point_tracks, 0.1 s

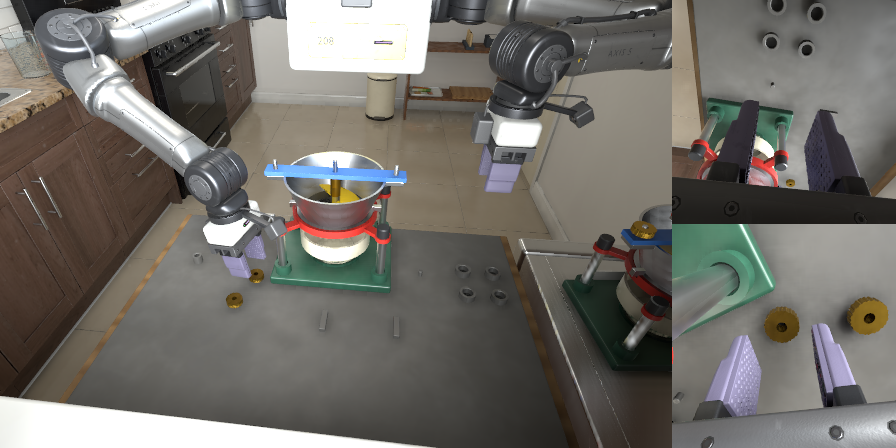R -160 67 730, 16 82 55, -37 56 -74, 42. L 242 -73 610, 0 79 61, -10 61 -79, 38. Base. Camera 549, 0 -79 -61
0: (226.1, 204.0, 0.665)
1: (255.6, 249.5, 0.753)
2: (237.3, 271.2, 0.707)
10: (516.6, 96.7, 0.537)
11: (499.0, 184.9, 0.587)
12: (490.9, 165.2, 0.633)
base: (0.000, 0.000, 0.000)

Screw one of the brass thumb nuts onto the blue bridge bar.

0: (229.1, 212.3, 0.674)
1: (257.8, 256.2, 0.762)
2: (239.9, 278.1, 0.717)
10: (516.7, 96.7, 0.537)
11: (499.1, 184.9, 0.587)
12: (490.9, 165.2, 0.633)
